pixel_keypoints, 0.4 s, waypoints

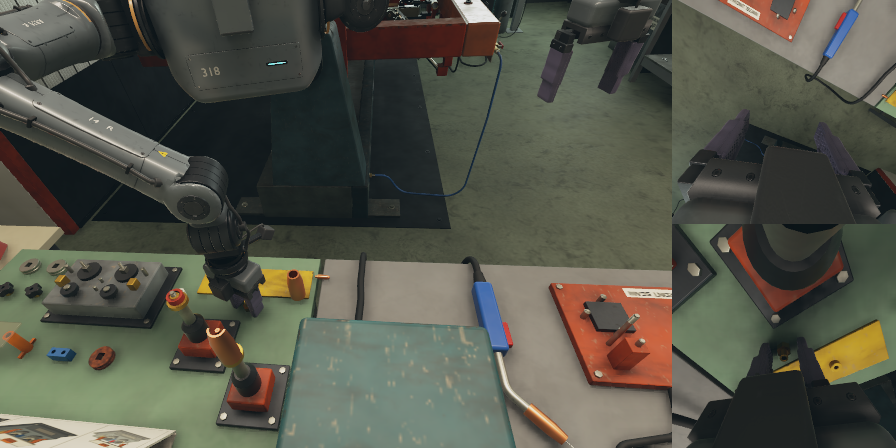R -177 160 685, 6 72 69, -89 -28 37, 37. L 378 -213 536, 6 72 69, -98 16 -8, 94. Base. Camera 1451, -6 -72 -69

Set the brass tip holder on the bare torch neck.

R395561499416622507405614491 L778161500 B500499500
